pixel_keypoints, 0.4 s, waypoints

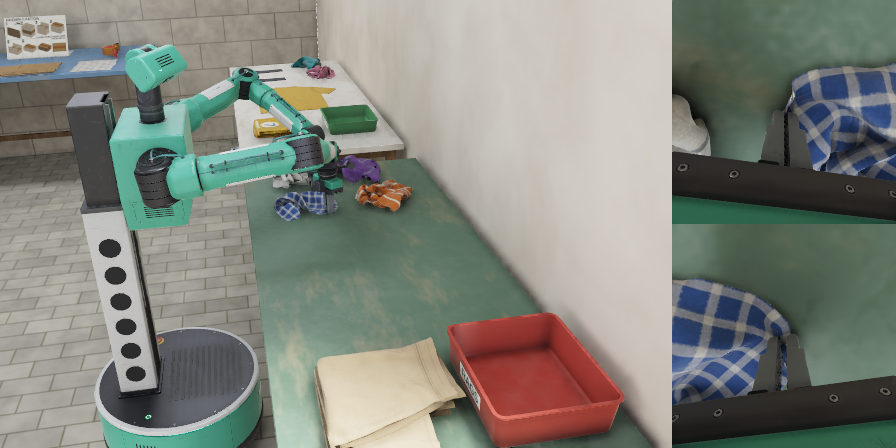R -24 -53 2239, 4 90 44, 60 33 -73, 6. L -80 -126 2391, 3 89 45, 10 44 -89, 2. Base. Camera 968, -3 -89 -45

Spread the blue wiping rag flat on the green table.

R489411489490458487492461491 L474386491476433493476430489 B500500500
